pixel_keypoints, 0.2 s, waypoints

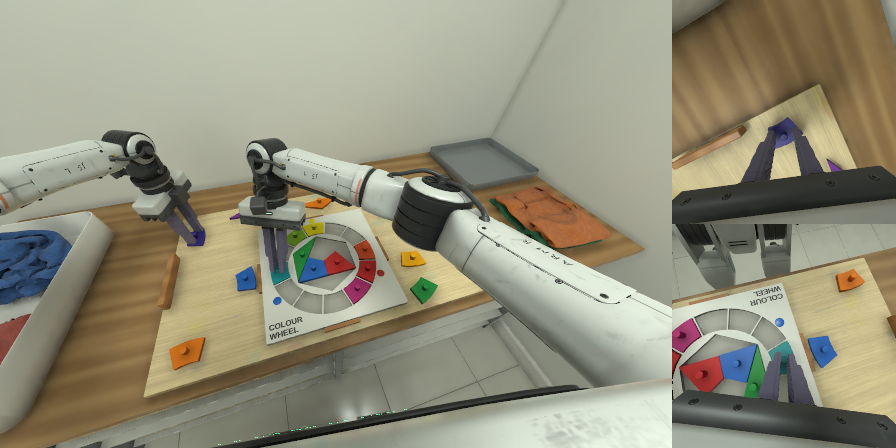R -140 101 542, -5 88 47, -99 -11 10, 12. L -396 26 624, 0 67 74, 4 -74 67, 32. Base. Camera 522, 0 -67 -74

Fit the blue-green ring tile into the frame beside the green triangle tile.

R438496504446562505438560502 L334466502 B500500501
